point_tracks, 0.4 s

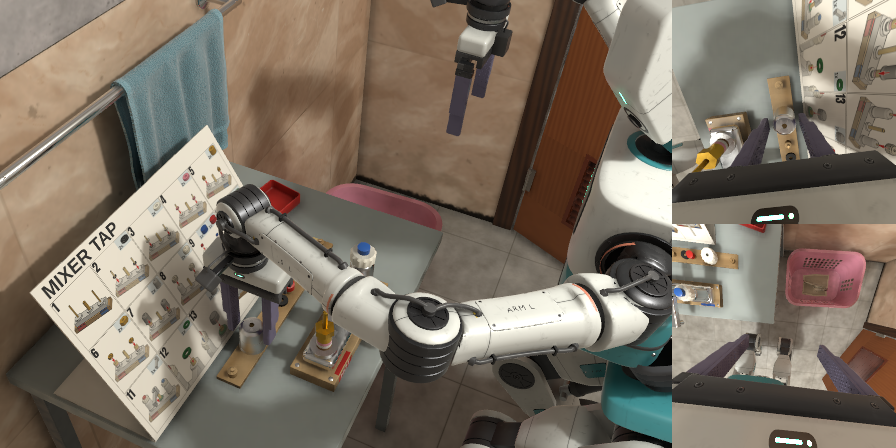R 236 -208 1215, -4 73 69, 45 -60 66, 128. L -138 170 1105, -5 73 69, -91 -31 27, 55. Camera 942, 4 -73 -69
0: (478.9, 47.0, 1.132)
1: (452.5, 128.1, 1.166)
2: (478.8, 88.1, 1.264)
10: (247.5, 277.9, 1.022)
11: (230.8, 318.9, 1.115)
12: (270.9, 335.2, 1.094)

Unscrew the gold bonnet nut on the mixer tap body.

0: (478.9, 47.1, 1.133)
1: (452.5, 128.2, 1.166)
2: (478.8, 88.2, 1.264)
10: (256.4, 255.8, 0.985)
11: (244.2, 298.9, 1.080)
12: (274.1, 317.9, 1.055)
